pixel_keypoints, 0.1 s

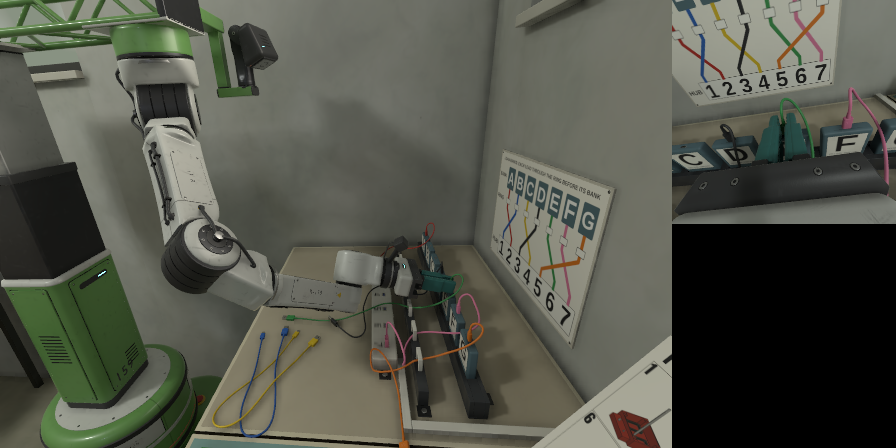R 256 137 706, 98 17 0, -7 36 -93, 10. Base. Camera 514, -6 -93 -36

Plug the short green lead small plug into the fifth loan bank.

R559578504608589498611596511 B500500500
